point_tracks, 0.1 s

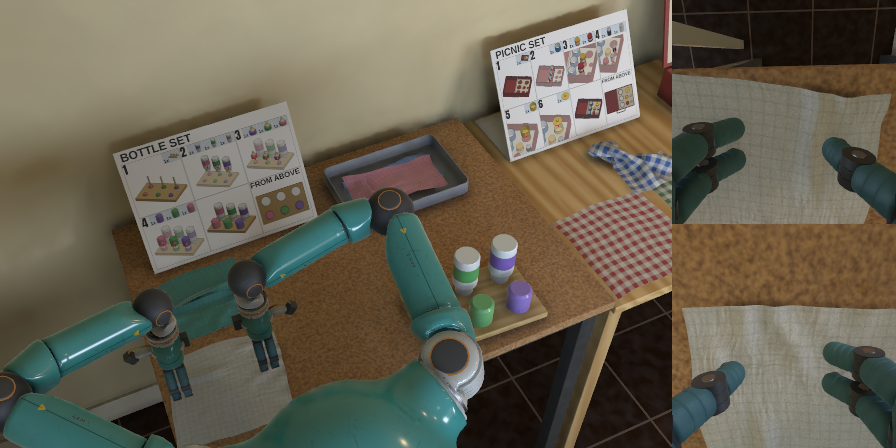R -150 261 1601, 6 68 73, 33 68 -66, 52, tips 0 -35 146, 12 34 147, -12 33 147. L -318 312 1569, 5 68 73, -32 -68 66, 51, tips 0 35 146, 12 -34 147, -12 -33 146. Base. Camera 1405, -6 -68 -73
0: (254.6, 314.7, 1.513)
1: (258.2, 335.7, 1.624)
2: (267.3, 362.9, 1.577)
3: (0.000, -0.035, 0.146)
4: (0.012, 0.034, 0.147)
5: (-0.012, 0.033, 0.147)
10: (165.6, 343.0, 1.481)
11: (175.0, 362.8, 1.592)
12: (181.5, 391.3, 1.545)
13: (0.000, 0.035, 0.146)
14: (0.012, -0.034, 0.147)
15: (-0.012, -0.033, 0.146)
base: (0.000, 0.000, 0.000)

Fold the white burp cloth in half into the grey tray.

0: (256.0, 322.7, 1.519)
1: (259.7, 342.9, 1.630)
2: (268.4, 370.5, 1.583)
4: (0.012, 0.034, 0.146)
10: (169.0, 350.1, 1.489)
11: (178.5, 369.0, 1.600)
12: (184.5, 398.1, 1.552)
14: (0.012, -0.034, 0.146)
15: (-0.012, -0.034, 0.146)
